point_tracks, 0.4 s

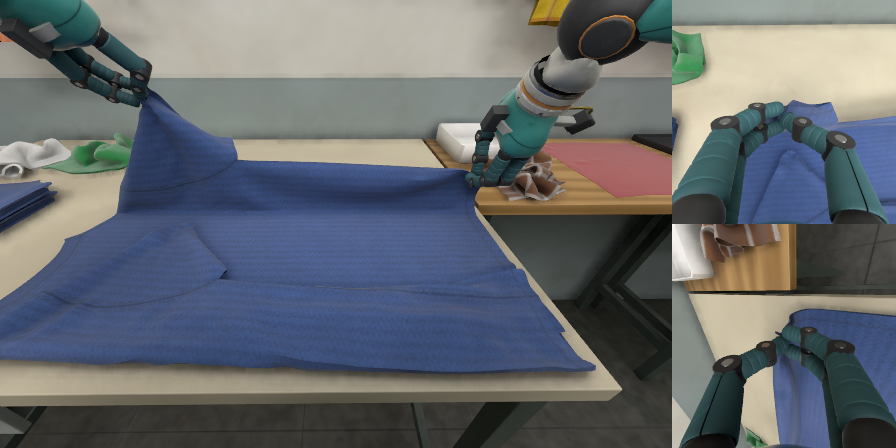R 233 -86 449, -1 39 92, 0 92 -39, 0, tips 0 -3 141, 12 6 144, -12 7 145. L -277 -184 377, 9 20 97, 99 5 -11, 0, tips 0 4 141, 12 -8 145, -12 -6 144. Base. Head 0 35. Camera 1058, 0 -81 -58
0: (523.9, 116.2, 0.338)
1: (475.5, 165.9, 0.453)
2: (478.0, 176.2, 0.445)
3: (0.000, -0.003, 0.141)
4: (0.012, 0.006, 0.144)
5: (-0.012, 0.007, 0.145)
10: (33.6, 4.8, 0.261)
11: (141.7, 90.0, 0.376)
12: (128.5, 90.0, 0.379)
13: (0.000, 0.004, 0.141)
14: (0.012, -0.008, 0.145)
15: (-0.012, -0.006, 0.144)
base: (0.000, 0.000, 0.000)
head: (-0.001, 0.619)

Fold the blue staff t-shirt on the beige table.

0: (512.7, 110.9, 0.360)
1: (469.2, 159.4, 0.475)
2: (471.4, 169.1, 0.467)
3: (0.000, 0.014, 0.130)
4: (0.012, -0.011, 0.135)
5: (-0.012, -0.011, 0.136)
10: (56.2, 5.6, 0.282)
11: (151.9, 85.9, 0.398)
12: (139.3, 85.9, 0.400)
13: (0.000, -0.015, 0.130)
14: (0.012, 0.009, 0.136)
15: (-0.012, 0.010, 0.136)
base: (-0.026, 0.000, 0.000)
